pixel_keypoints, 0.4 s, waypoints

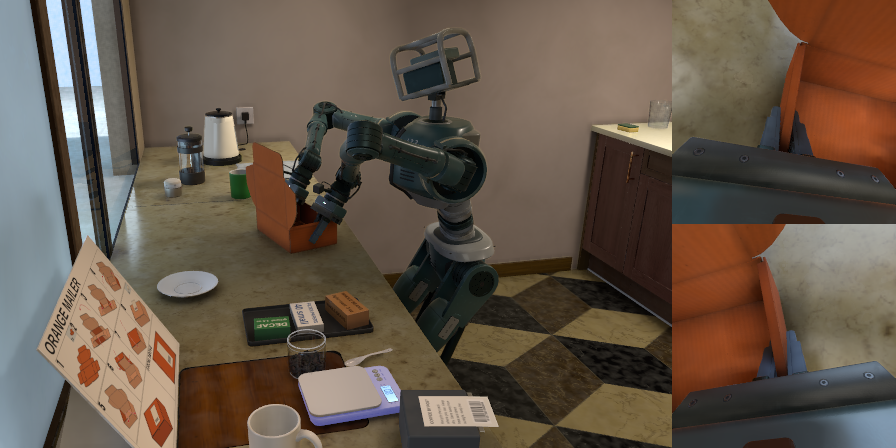R -185 -20 1992, -49 87 1, -51 -29 81, 9. L -71 41 1803, -51 86 0, -51 -30 81, 11. Base. Camera 692, 0 -94 -34

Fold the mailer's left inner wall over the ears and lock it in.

R460432500447483495440478503 L495478502473529500477532504 B500500500
